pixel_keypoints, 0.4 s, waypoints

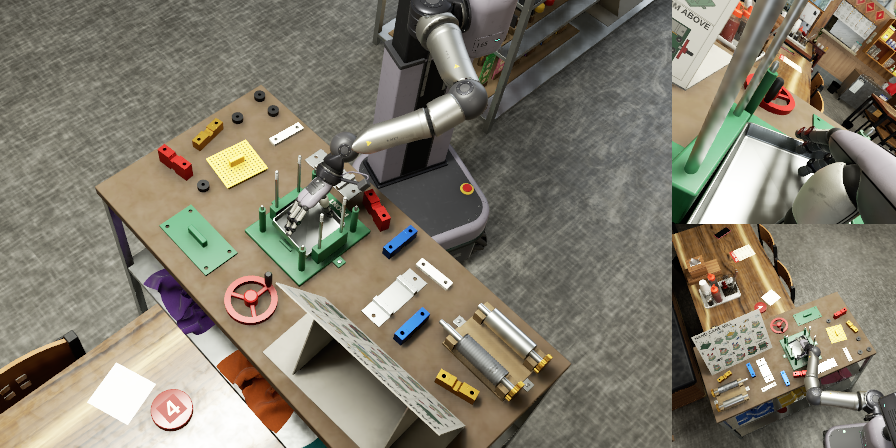R -53 -1 1907, 1 75 66, -85 36 -40, 81, tips 6 -11 102, 20 110 92, 4 105 103, -10 82 102. Base. Camera 1646, 6 -54 -84

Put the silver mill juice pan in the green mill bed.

R473441504494489503457512504t489493493i500500500m498519488r500500500 B500500500
